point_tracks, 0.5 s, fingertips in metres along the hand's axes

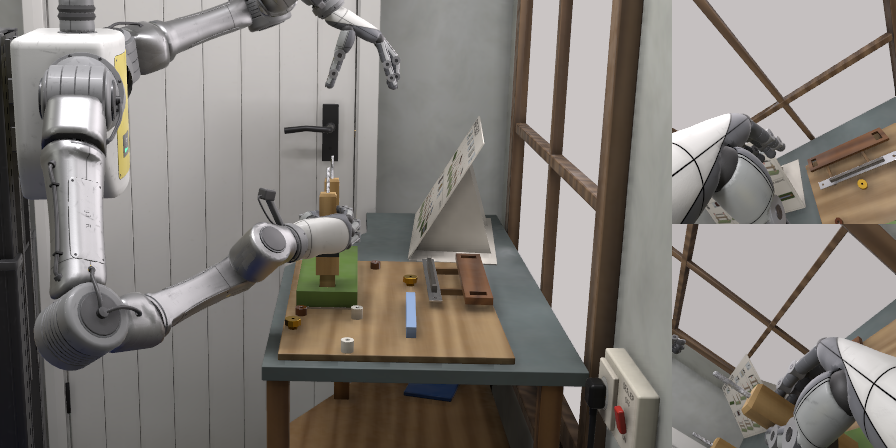R -9 -16 1807, 2 -23 97, 100 3 -1, 24, tips 14 25 134, 25 65 136, 6 66 136, -12 73 131. L 50 -275 1934, -2 97 25, -99 2 -15, 104, tips 9 10 133, 25 -112 135, 6 -113 135, -11 -113 131. Camera 609, 1 -97 -25
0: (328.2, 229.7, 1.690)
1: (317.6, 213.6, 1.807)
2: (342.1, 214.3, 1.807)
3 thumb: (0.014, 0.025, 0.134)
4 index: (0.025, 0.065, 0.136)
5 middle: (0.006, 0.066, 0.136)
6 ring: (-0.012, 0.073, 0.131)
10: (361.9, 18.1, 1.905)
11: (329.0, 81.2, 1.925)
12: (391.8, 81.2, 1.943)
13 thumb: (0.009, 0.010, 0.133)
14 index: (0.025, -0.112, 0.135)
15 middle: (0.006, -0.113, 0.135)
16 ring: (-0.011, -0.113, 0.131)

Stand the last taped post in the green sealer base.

0: (328.2, 240.4, 1.694)
1: (322.1, 223.8, 1.811)
2: (337.9, 224.4, 1.810)
3 thumb: (0.019, 0.069, 0.115)
4 index: (0.021, 0.041, 0.125)
5 middle: (0.006, 0.049, 0.128)
6 ring: (-0.011, 0.068, 0.130)
10: (362.1, 18.1, 1.905)
11: (329.2, 81.3, 1.925)
12: (392.1, 81.2, 1.943)
